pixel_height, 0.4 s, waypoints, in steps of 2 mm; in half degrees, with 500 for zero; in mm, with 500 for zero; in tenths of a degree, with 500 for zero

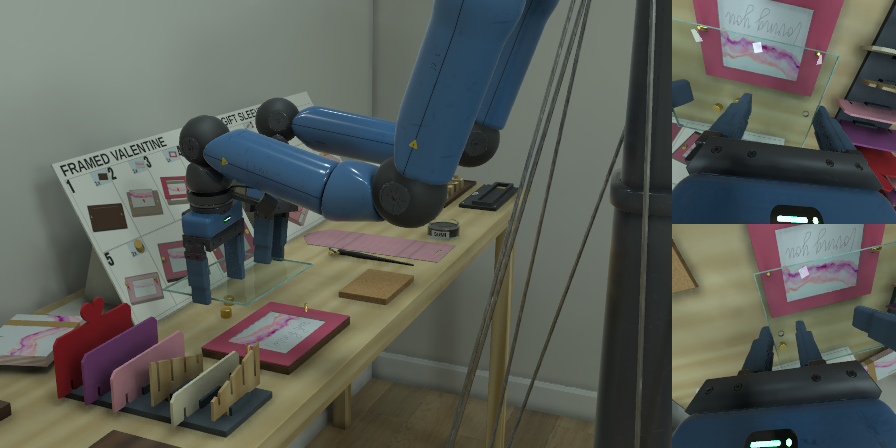R -113 467 1416, -8 98 -16, -43 -17 -88, 34. L -179 467 1279, 4 100 9, -43 9 -90, 86. Base. Camera 1371, 0 28 96, 100 0 0

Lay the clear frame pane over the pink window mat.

R292287428499501501499 L245318428501501499499 B500500500
